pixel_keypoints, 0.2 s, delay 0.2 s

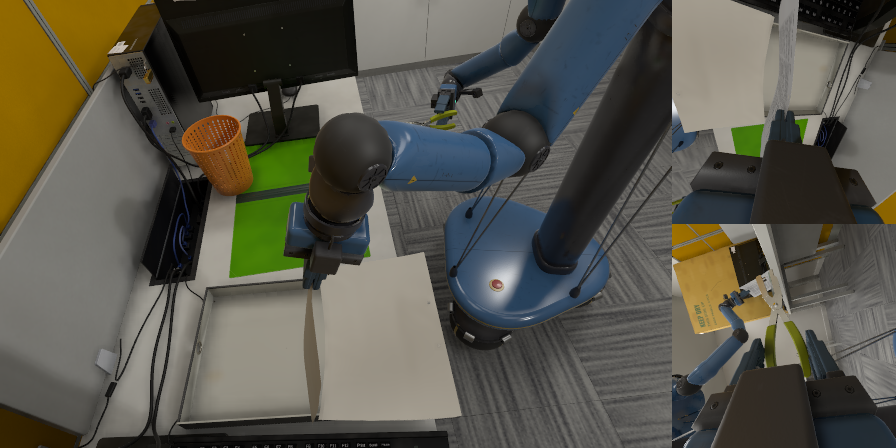R 311 -313 1131, -38 74 -55, 17 65 74, 60. L -33 74 527, -22 63 74, -98 -14 -17, 2. Base. Camera 1436, -11 -63 -76

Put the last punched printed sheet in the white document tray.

R610311500602328503601358497 L549537588506603563516605566 B500500500
